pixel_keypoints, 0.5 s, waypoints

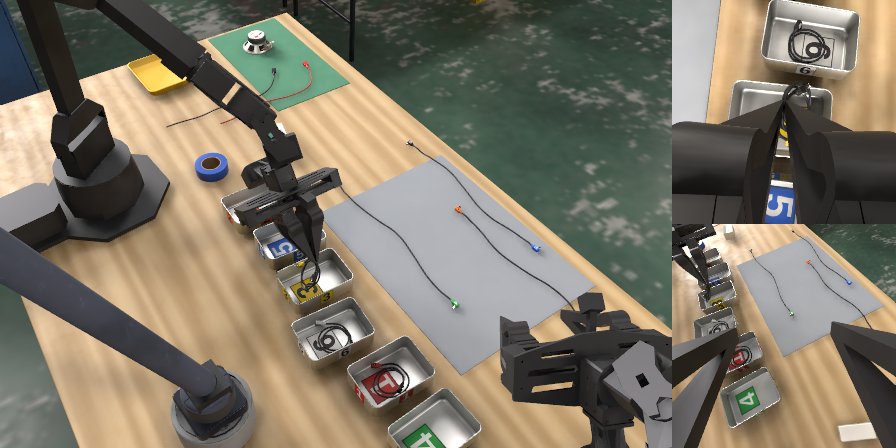R 204 102 618, -18 -19 97, 98 -7 16, 66. L -35 43 865, 31 90 30, -83 41 -38, 2. Camera 1594, 0 -67 -74

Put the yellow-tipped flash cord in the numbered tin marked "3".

R769724500 L462460538480572548490564546
